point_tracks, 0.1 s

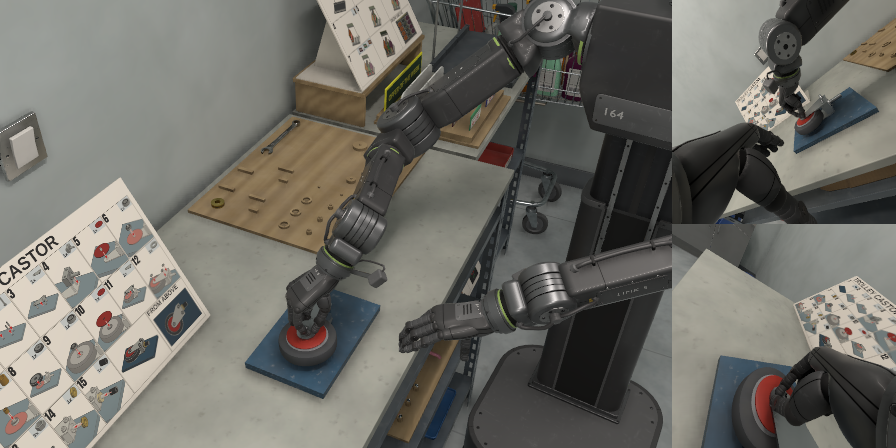R -44 177 1198, 0 79 61, -90 27 -35, 0, tips 15 32 103, 15 45 103, 6 38 59, -9 35 52, -19 34 48. L 153 190 1103, -29 74 61, 95 30 9, 81, tips 13 10 103, 18 -89 104, 3 -90 105, -11 -90 102, -24 -88 86. Base. Camera 938, 0 -79 -61
0: (307.2, 274.8, 1.125)
1: (314.2, 326.5, 1.201)
2: (303.3, 330.3, 1.194)
3: (0.015, 0.032, 0.103)
4: (0.015, 0.045, 0.103)
5: (0.006, 0.038, 0.059)
6: (-0.009, 0.035, 0.052)
7: (-0.019, 0.034, 0.048)
10: (465.0, 293.1, 1.030)
11: (464.1, 354.8, 1.108)
12: (403.1, 336.5, 1.098)
13: (0.013, 0.010, 0.103)
14: (0.018, -0.089, 0.104)
15: (0.003, -0.090, 0.105)
16: (-0.011, -0.090, 0.102)
17: (-0.024, -0.088, 0.086)
base: (0.000, 0.000, 0.000)

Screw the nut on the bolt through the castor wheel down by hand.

0: (306.3, 274.1, 1.127)
1: (315.0, 324.9, 1.205)
2: (300.6, 329.9, 1.196)
3: (0.013, 0.025, 0.104)
4: (0.014, 0.051, 0.105)
5: (0.006, 0.038, 0.057)
6: (-0.009, 0.035, 0.051)
10: (464.5, 292.7, 1.030)
11: (463.8, 354.5, 1.108)
12: (402.8, 336.2, 1.099)
